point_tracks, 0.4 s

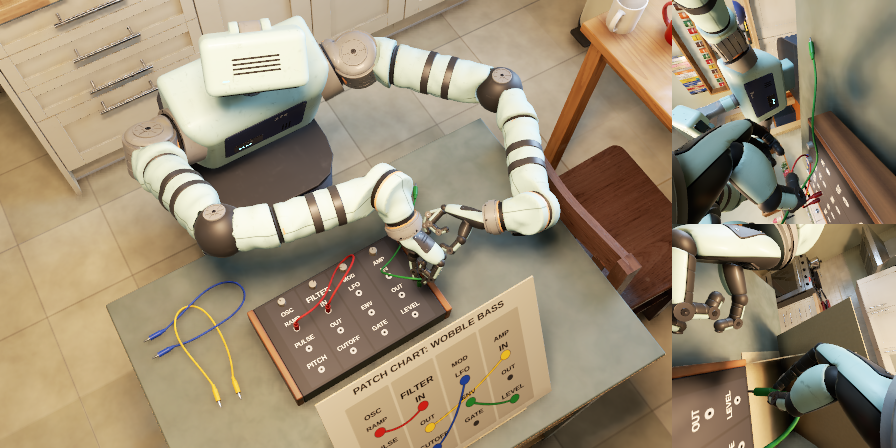R 156 99 1355, -12 72 69, 88 39 -26, 0, tips 13 31 104, 14 45 106, 5 37 54. L 186 35 1428, -65 71 26, 66 70 -27, 16, tips 14 -19 91, 14 -59 91, 6 -36 62. Base. Camera 1414, -2 -45 -89
0: (434.0, 230.5, 1.273)
1: (415.3, 274.9, 1.358)
2: (425.2, 279.4, 1.352)
3: (0.013, 0.031, 0.104)
4: (0.014, 0.045, 0.106)
5: (0.005, 0.037, 0.054)
10: (474.7, 196.0, 1.397)
11: (437.6, 247.6, 1.423)
12: (424.8, 234.5, 1.433)
13: (0.014, -0.019, 0.091)
14: (0.014, -0.059, 0.091)
15: (0.006, -0.036, 0.062)
base: (0.000, 0.000, 0.000)

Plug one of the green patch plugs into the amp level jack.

0: (435.0, 252.9, 1.301)
1: (413.3, 298.7, 1.378)
2: (423.1, 303.3, 1.373)
3: (0.013, 0.037, 0.102)
4: (0.015, 0.038, 0.103)
5: (0.005, 0.037, 0.055)
10: (474.4, 196.1, 1.397)
11: (437.7, 247.9, 1.424)
12: (424.5, 234.6, 1.433)
13: (0.014, -0.019, 0.092)
15: (0.006, -0.037, 0.062)
